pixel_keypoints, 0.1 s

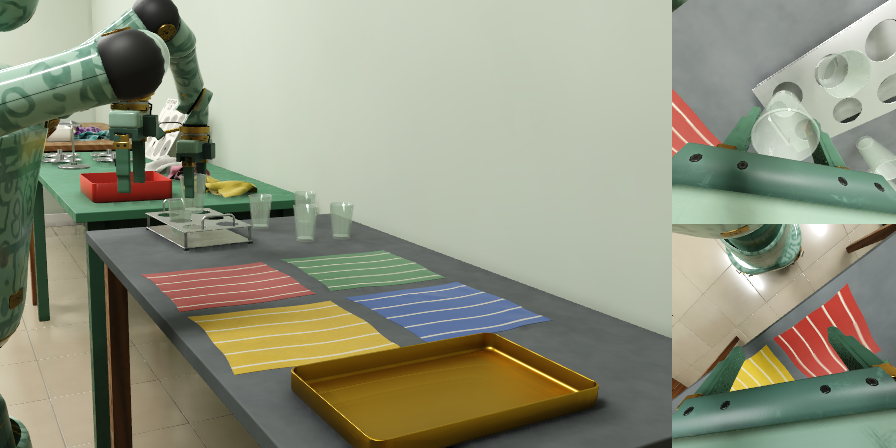R -352 -75 1245, -3 98 20, -6 -20 98, 110. L -331 -78 1700, -3 98 20, 19 -19 96, 61. Base. Camera 400, 3 -98 -20

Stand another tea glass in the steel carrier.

R295329500 L359381504366453502354461507 B500500500
